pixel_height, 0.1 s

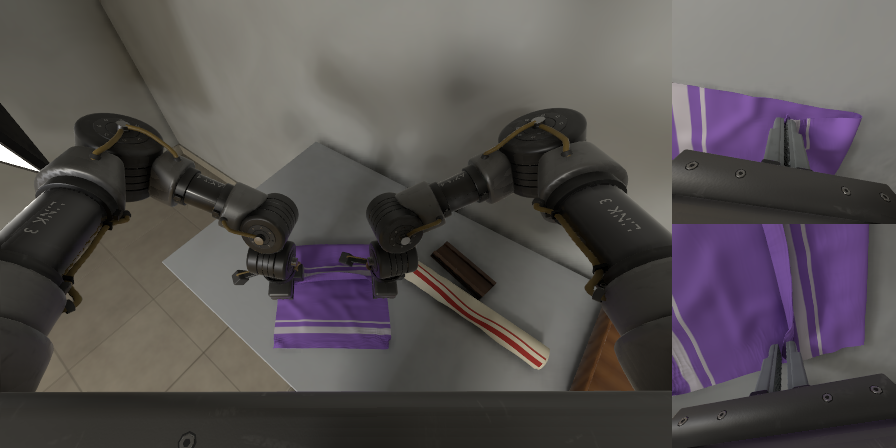R 103 649 290, -1 98 20, -2 -20 98, 9. L -117 649 288, 0 98 20, -1 -20 98, 3. Base. Head 0 54. Camera 672, 0 81 59, 100 0 0

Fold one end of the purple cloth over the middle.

R377288027493501500511 L288289028494500500514 B500500500 E500499
